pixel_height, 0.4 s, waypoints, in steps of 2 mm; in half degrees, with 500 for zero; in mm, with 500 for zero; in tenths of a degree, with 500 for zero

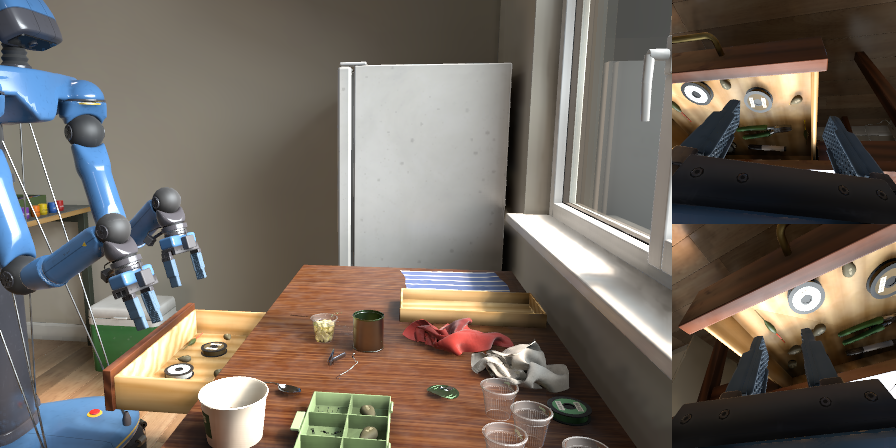R -428 432 1206, 35 93 -12, 37 -2 93, 39. L -407 407 1475, 27 95 -16, 43 3 90, 94. Base. Camera 1215, 0 17 99, 100 0 0

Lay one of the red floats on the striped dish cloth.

R160331387499463529503 L188278404 B500500500
